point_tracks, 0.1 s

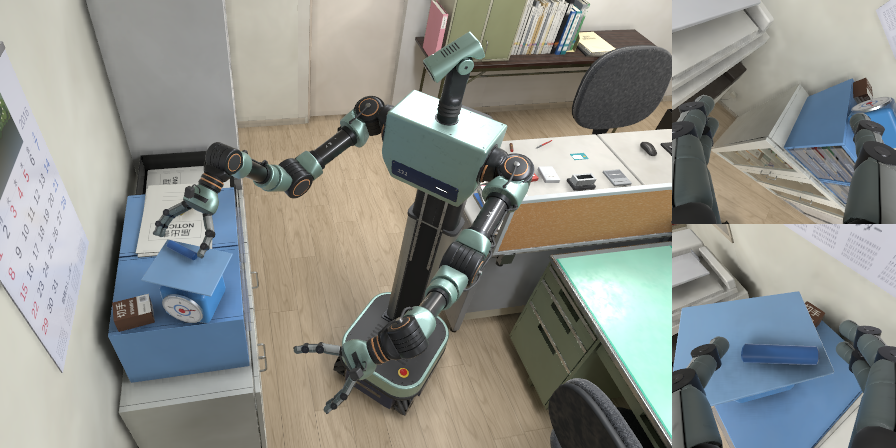R -387 42 1255, -44 89 -11, -89 -42 20, 107, tips 0 -64 146, 12 61 147, -12 60 147. L -47 349 1147, -86 44 24, -47 -88 -5, 126, tips 0 75 145, 12 -74 147, -12 -74 147. Camera 1390, 6 -70 -71
0: (202.2, 197.2, 1.268)
1: (200.8, 250.9, 1.243)
2: (158.6, 229.2, 1.268)
3: (0.000, -0.064, 0.146)
4: (0.012, 0.061, 0.147)
5: (-0.012, 0.060, 0.147)
10: (360.8, 356.4, 1.119)
11: (299.3, 348.7, 1.143)
12: (329.6, 404.3, 1.151)
13: (0.000, 0.075, 0.145)
14: (0.012, -0.074, 0.147)
15: (-0.012, -0.074, 0.147)

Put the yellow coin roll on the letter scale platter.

0: (205.9, 188.8, 1.275)
1: (197.5, 241.5, 1.250)
2: (161.4, 216.2, 1.286)
3: (0.000, -0.062, 0.146)
4: (0.012, 0.060, 0.146)
5: (-0.012, 0.060, 0.146)
10: (360.9, 356.2, 1.119)
11: (299.5, 348.5, 1.143)
12: (329.7, 404.2, 1.151)
